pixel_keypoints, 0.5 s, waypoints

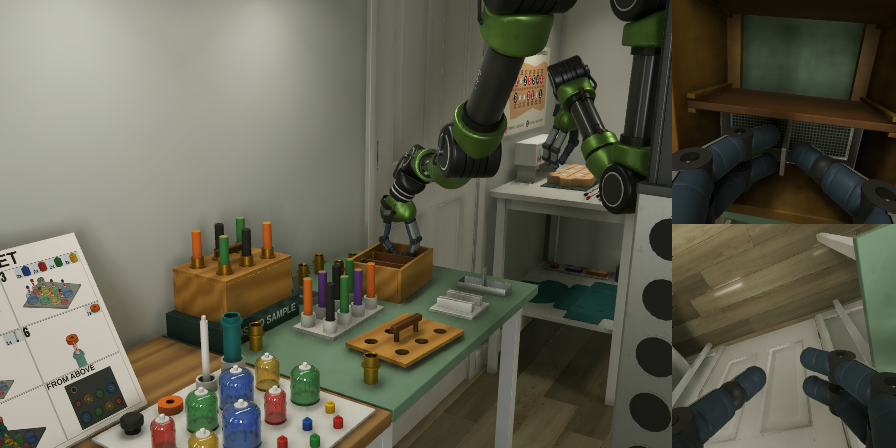R 555 -160 1720, -13 87 47, -77 21 -60, 25, tips 0 -22 145, 12 20 146, -12 21 147. L 162 76 1694, 9 98 19, -87 -1 49, 8, tips 0 14 145, 12 -12 147, -12 -12 147. Base. Camera 554, 0 -97 -25

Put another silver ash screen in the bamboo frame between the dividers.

R733336500725401501713405498t500500500i500500500m500500500 L559454493556525495569526493t500502500i500498500m500497500 B500500500
